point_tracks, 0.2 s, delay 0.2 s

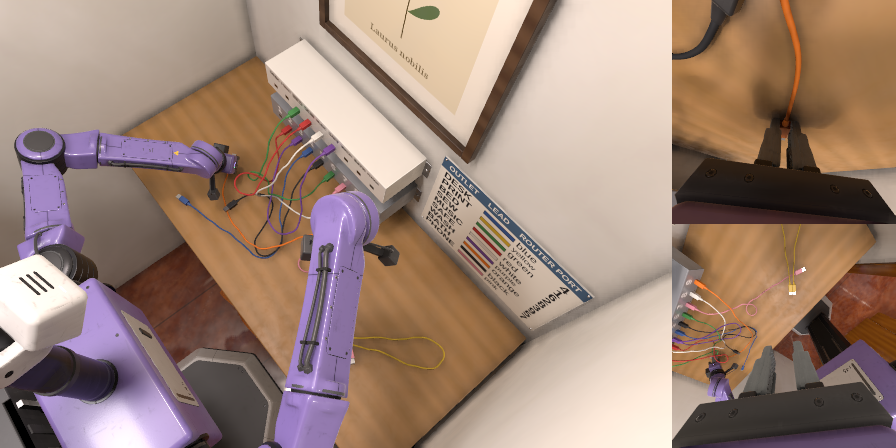R -26 78 858, -18 39 90, -1 92 -40, 27. L -301 -174 1388, 10 -9 99, -97 -22 8, 14. Base. Camera 1220, 1 -40 -91
0: (332.3, 243.3, 0.750)
1: (320.6, 255.1, 0.867)
2: (319.9, 280.5, 0.848)
10: (214.5, 160.1, 1.269)
11: (223.5, 160.5, 1.389)
12: (234.9, 163.0, 1.386)
base: (0.000, 0.000, 0.000)

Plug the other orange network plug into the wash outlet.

0: (332.2, 243.0, 0.750)
1: (320.4, 254.8, 0.867)
2: (319.8, 280.2, 0.848)
10: (213.8, 159.2, 1.265)
11: (225.3, 160.3, 1.385)
12: (232.0, 161.8, 1.384)
